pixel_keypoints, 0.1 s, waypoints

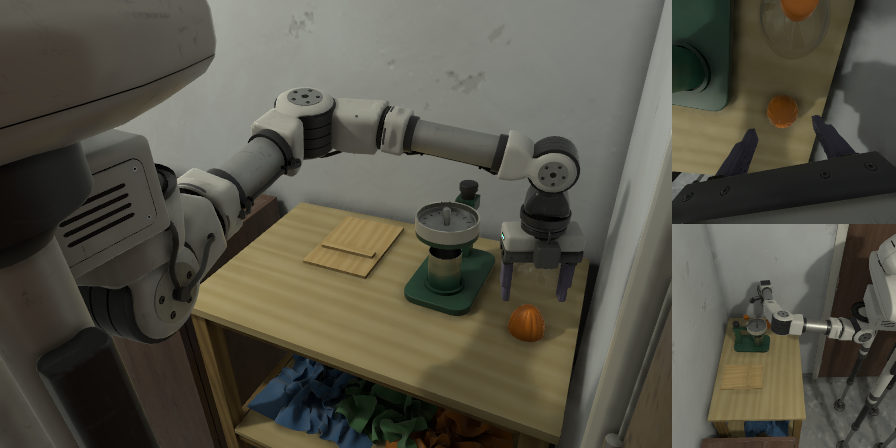R 320 110 788, 8 86 50, 99 -1 -14, 75. Base. Camera 593, -7 -86 -50

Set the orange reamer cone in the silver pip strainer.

R703526516663617515724618515 B500500500
